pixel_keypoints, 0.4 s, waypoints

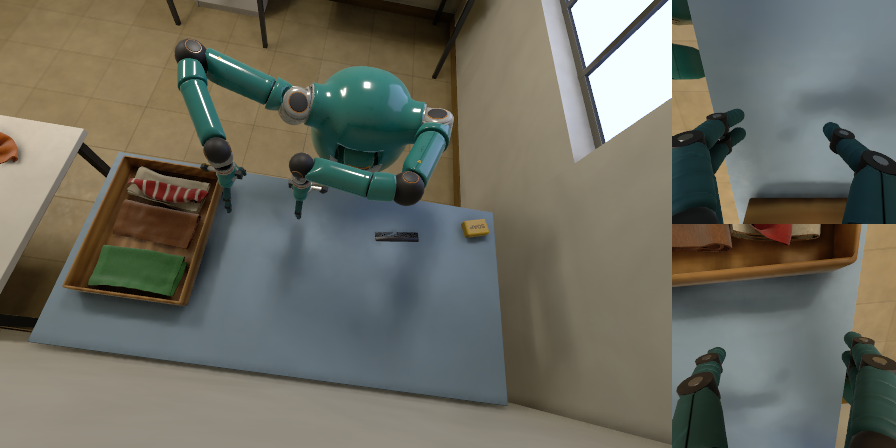R -352 -118 1072, -10 37 93, 16 -91 38, 126, tips 0 -75 146, 12 74 147, -12 74 147. L -120 -76 1083, -10 38 92, -17 90 -39, 87, tips 0 53 146, 12 -51 147, -12 -51 147. Base. Camera 1117, 10 -37 -92

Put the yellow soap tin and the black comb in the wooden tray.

R397425500399477502410427498t500509500i500491500m500490500 L471445499468493497474448501t500501500i500498500m500498500 B500500500
